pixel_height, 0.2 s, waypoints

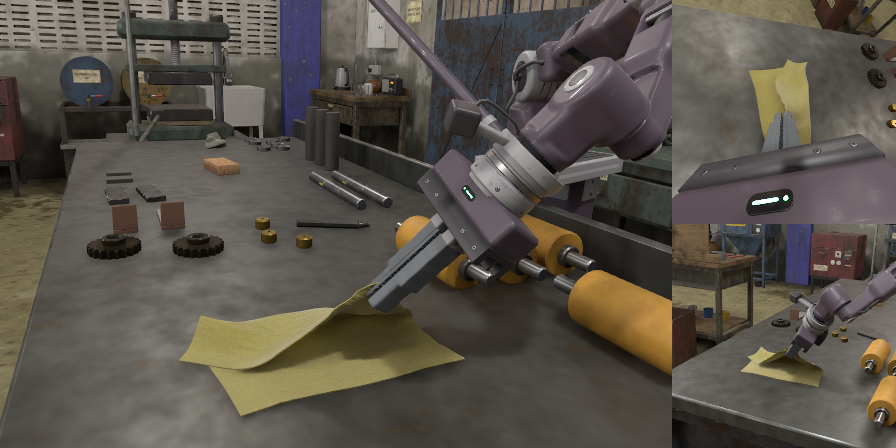R 51 219 497, -64 75 13, -32 -42 85, 2. Camera 301, 1 29 96, 100 -2 0

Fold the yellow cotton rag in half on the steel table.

R404305074508500506503
